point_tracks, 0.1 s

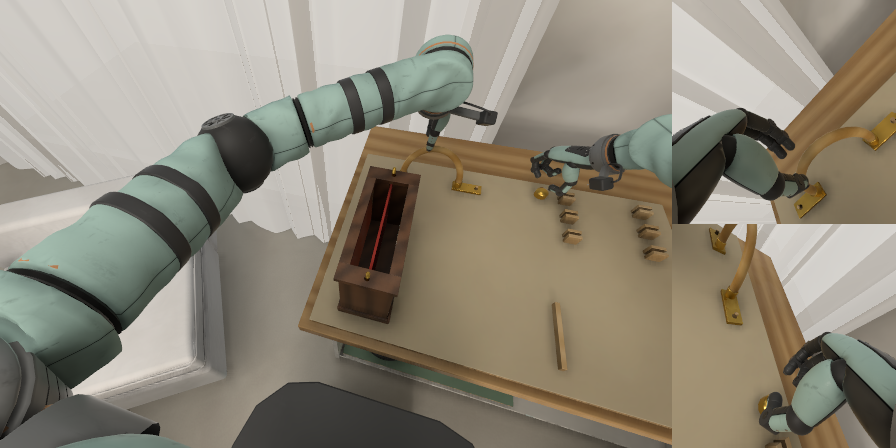R 427 -82 621, 3 57 82, -37 -75 54, 15, tips 14 20 91, 14 59 92, 5 36 62. L 188 -168 593, 3 58 82, -31 78 -54, 29, tips 13 -19 105, 20 -60 105, 5 -60 105. Base. Head 16 47. Camera 540, -4 -57 -82
0: (579.3, 135.6, 0.523)
1: (548.7, 188.7, 0.612)
2: (536.2, 177.3, 0.630)
3: (0.014, 0.020, 0.091)
4: (0.014, 0.059, 0.092)
5: (0.005, 0.036, 0.062)
10: (447.2, 78.4, 0.495)
11: (429.0, 145.5, 0.580)
12: (432.5, 130.0, 0.606)
13: (0.013, -0.019, 0.105)
14: (0.020, -0.060, 0.105)
15: (0.005, -0.060, 0.105)
base: (0.000, 0.000, 0.000)
head: (0.287, 0.819)

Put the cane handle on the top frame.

0: (585.3, 135.1, 0.534)
1: (554.3, 187.2, 0.623)
2: (542.5, 175.5, 0.642)
3: (0.014, 0.021, 0.091)
4: (0.014, 0.059, 0.091)
10: (459.0, 77.7, 0.500)
11: (439.8, 144.1, 0.585)
12: (442.4, 128.6, 0.611)
14: (0.020, -0.059, 0.106)
